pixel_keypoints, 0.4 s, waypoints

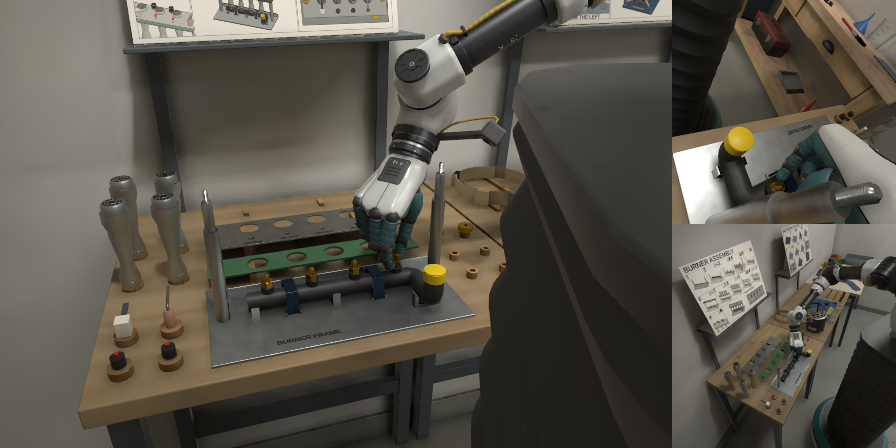R 81 47 670, 2 90 43, -60 36 -71, 7, tips 11 30 124, 16 61 124, 7 44 68, -9 40 60, -21 40 54. Base. Camera 393, -2 -90 -44

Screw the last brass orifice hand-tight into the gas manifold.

R560428501559544500556555501t502502499i500500500m500500500r500500499l500500500 B500500500
